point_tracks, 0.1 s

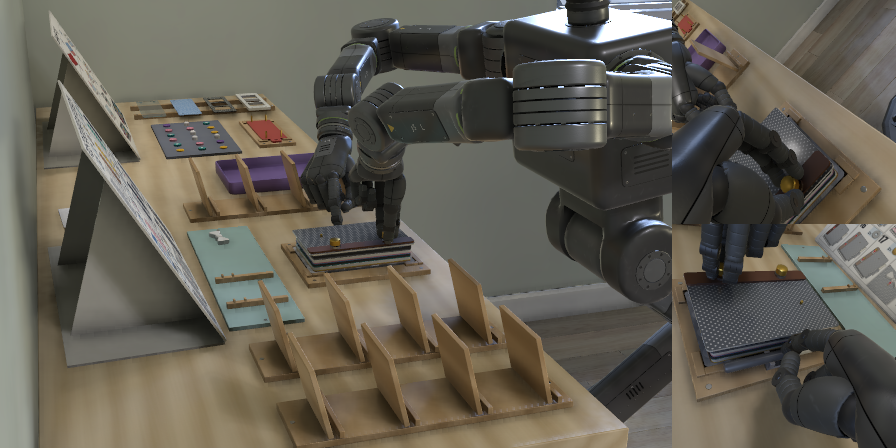R 21 -9 1580, 27 95 16, -46 27 -85, 0, tips 32 78 94, 29 110 122, 5 40 64, -10 37 59, -22 38 55. L 76 11 1423, 1 95 33, 1 33 -95, 7, tips 15 -35 124, 25 -55 125, 6 -58 125, -10 -42 56, -22 -42 51. Base. Camera 531, 0 -94 -33
0: (327.6, 146.9, 1.561)
1: (350.6, 216.1, 1.588)
2: (345.1, 219.4, 1.571)
3: (0.032, 0.078, 0.094)
4: (0.029, 0.110, 0.122)
5: (0.005, 0.040, 0.064)
6: (-0.010, 0.037, 0.059)
7: (-0.022, 0.038, 0.055)
10: (387.8, 151.1, 1.383)
11: (387.4, 233.4, 1.410)
12: (386.3, 227.4, 1.435)
13: (0.015, -0.035, 0.124)
14: (0.025, -0.055, 0.125)
15: (0.006, -0.058, 0.125)
16: (-0.010, -0.042, 0.056)
17: (-0.022, -0.042, 0.051)
base: (0.000, 0.000, 0.000)

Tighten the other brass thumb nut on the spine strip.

0: (327.4, 148.9, 1.561)
1: (350.9, 217.6, 1.590)
2: (345.4, 221.1, 1.574)
4: (0.026, 0.105, 0.123)
10: (387.6, 150.9, 1.384)
11: (383.6, 232.3, 1.415)
12: (389.1, 228.2, 1.432)
13: (0.016, -0.048, 0.120)
14: (0.022, -0.049, 0.123)
15: (0.006, -0.051, 0.122)
